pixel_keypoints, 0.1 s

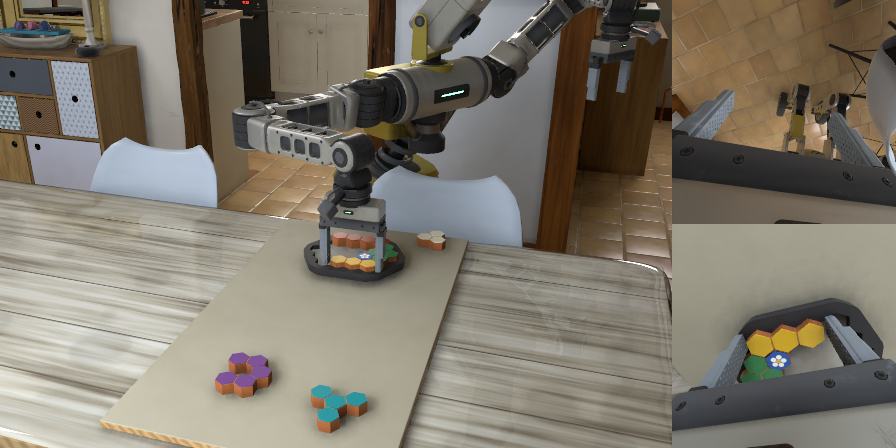R 31 68 1325, 1 91 40, -95 -12 29, 91. L 632 -311 1670, 1 91 40, -79 25 -56, 110. Base. Camera 645, -1 -91 -40

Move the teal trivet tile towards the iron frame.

R516460498546556497485543500 B500500500
